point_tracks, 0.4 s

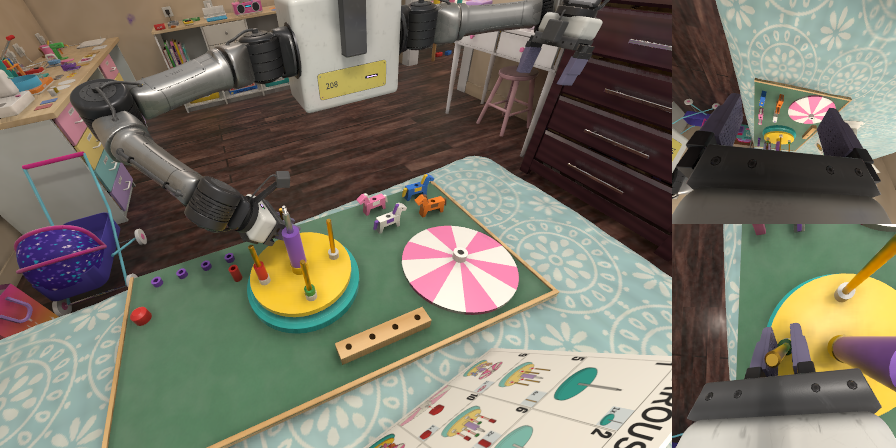R -102 11 646, 64 27 72, 52 55 -66, 18. L 462 -334 662, -13 78 61, 40 60 -69, 94. Base. Camera 542, -9 -73 -68
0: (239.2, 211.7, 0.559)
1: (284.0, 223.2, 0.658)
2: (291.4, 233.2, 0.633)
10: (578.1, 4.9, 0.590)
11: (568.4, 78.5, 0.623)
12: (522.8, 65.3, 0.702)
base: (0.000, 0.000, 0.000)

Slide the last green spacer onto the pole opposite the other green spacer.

0: (240.2, 214.9, 0.564)
1: (285.4, 227.1, 0.660)
2: (290.8, 234.6, 0.642)
10: (578.1, 4.8, 0.589)
11: (568.4, 78.4, 0.623)
12: (522.8, 65.2, 0.702)
